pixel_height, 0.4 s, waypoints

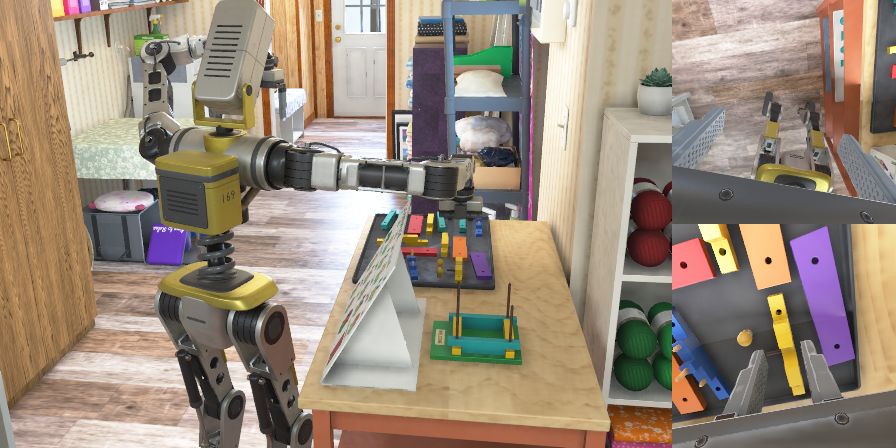R 314 709 1829, 0 100 0, 99 0 -17, 34. L -212 393 2070, 0 100 0, 86 0 -52, 110. Base. Camera 797, -1 34 94, 100 3 0

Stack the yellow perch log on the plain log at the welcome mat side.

R458259033500499500500 L264111403 B500500500
